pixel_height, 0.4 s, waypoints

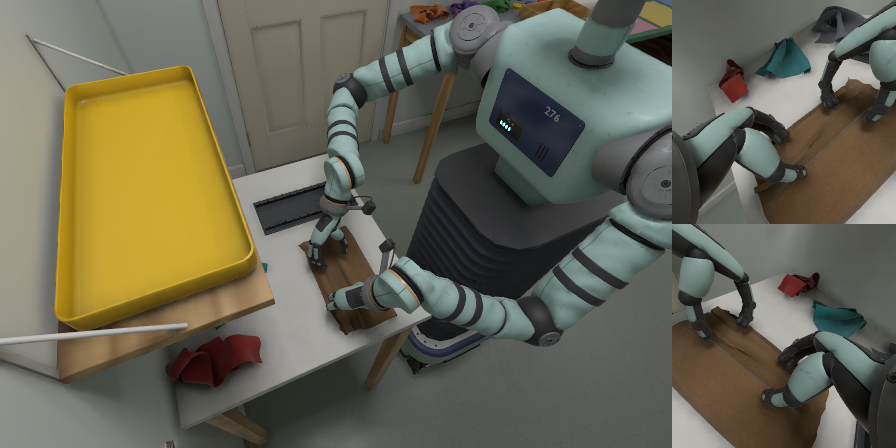R 13 671 401, 33 92 -20, -83 18 -52, 43, tips 13 11 104, 18 67 105, 3 67 105. L 48 672 306, 9 91 41, 95 -20 25, 43, tips 13 -11 105, 18 -67 105, 3 -67 105. Base. Camera 709, 2 80 59, 100 -3 0

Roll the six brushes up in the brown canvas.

R330258034500499493501t500499500i500501500m500500500 L350295035500499498501t500500500i500500500m500500500
